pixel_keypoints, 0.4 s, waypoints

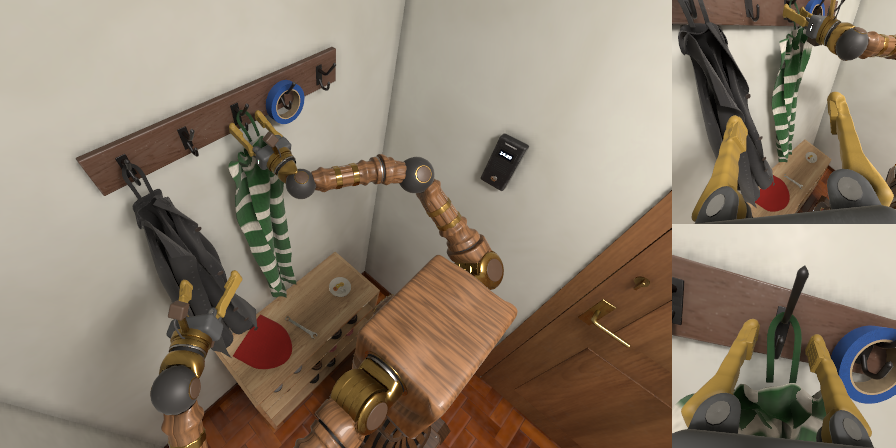R -221 -249 853, -66 -73 18, 72 -54 43, 60. L -257 121 702, 1 -70 72, 96 -20 -20, 100. Camera 2155, 1 -62 -79

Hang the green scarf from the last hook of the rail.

R440399503399358506421340501 L357668500401579500349593500
